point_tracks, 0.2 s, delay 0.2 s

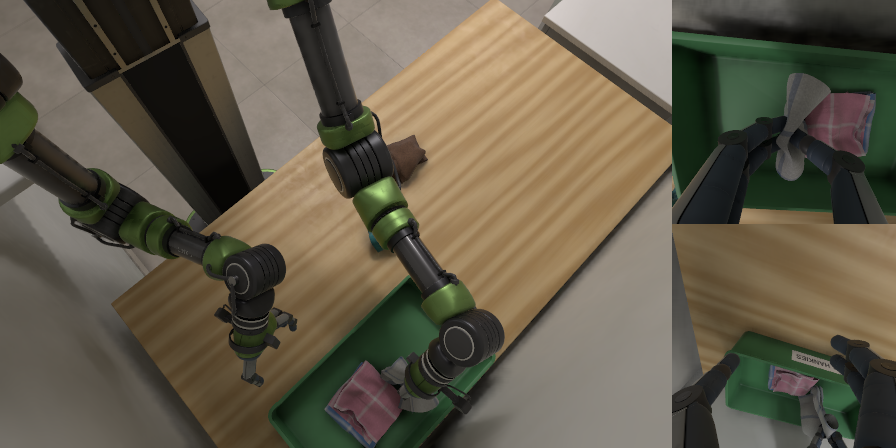R -122 248 798, 15 53 83, 42 -80 43, 100, tips 0 -58 146, 12 58 146, -12 58 146. L 160 300 806, 4 38 92, -74 64 -23, 0, tips 0 11 144, 12 -3 146, -12 -3 147. Base. Camera 1750, 1 -33 -94
0: (252.3, 331.5, 0.697)
1: (256.7, 380.2, 0.772)
2: (286.6, 322.7, 0.823)
3: (0.000, -0.058, 0.146)
4: (0.012, 0.058, 0.146)
5: (-0.012, 0.058, 0.146)
10: (426.8, 372.8, 0.695)
11: (412.9, 379.1, 0.804)
12: (419.9, 371.8, 0.808)
13: (0.000, 0.011, 0.144)
14: (0.012, -0.003, 0.146)
15: (-0.012, -0.003, 0.147)
base: (0.000, 0.000, 0.000)

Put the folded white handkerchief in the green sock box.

0: (252.3, 331.6, 0.698)
1: (256.7, 380.2, 0.772)
2: (286.7, 322.7, 0.823)
3: (0.000, -0.059, 0.146)
5: (-0.012, 0.059, 0.147)
10: (433.3, 361.0, 0.715)
11: (416.7, 371.1, 0.821)
12: (423.4, 364.0, 0.827)
13: (0.000, -0.012, 0.132)
14: (0.012, 0.015, 0.136)
15: (-0.012, 0.017, 0.136)
base: (0.000, 0.000, -0.001)
